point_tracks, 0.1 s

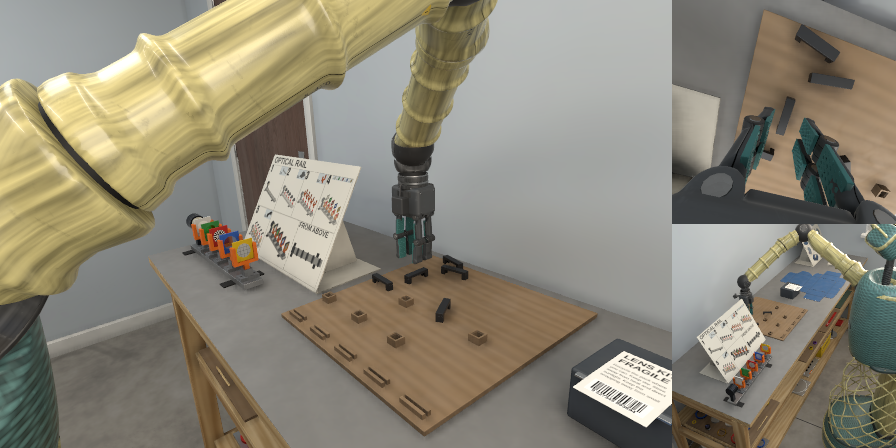R 173 59 923, 7 96 29, 58 20 -79, 36. Base. Camera 1284, -8 -95 -30
0: (412.2, 196.7, 0.889)
1: (404.0, 246.4, 0.945)
2: (422.4, 252.6, 0.901)
base: (0.000, 0.000, 0.000)

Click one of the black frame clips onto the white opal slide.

0: (413.8, 198.5, 0.894)
1: (405.9, 247.7, 0.951)
2: (424.2, 253.9, 0.907)
